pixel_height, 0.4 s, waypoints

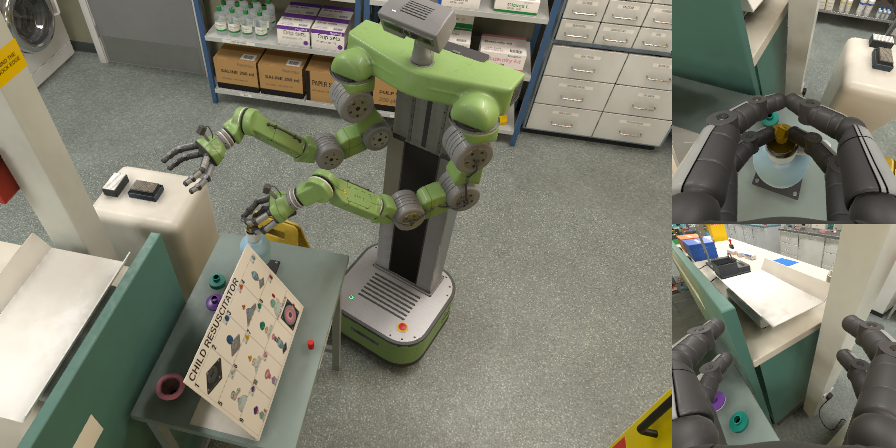R -443 1031 1129, -74 28 -62, -64 0 77, 108, tips 18 -62 146, 18 62 147, -18 62 147, -18 -62 147. L -249 1145 1053, -85 52 -4, -5 0 100, 0, tips 19 8 146, 18 -5 146, -18 -15 146, -18 11 146. Base. Camera 1392, 0 74 67, 100 0 0

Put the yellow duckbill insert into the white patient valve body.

R179173361500500500501t501500500i500499500m500500500r500500500 L249223234501500500500t500497499i500504498m500505498r500495498 B500500500
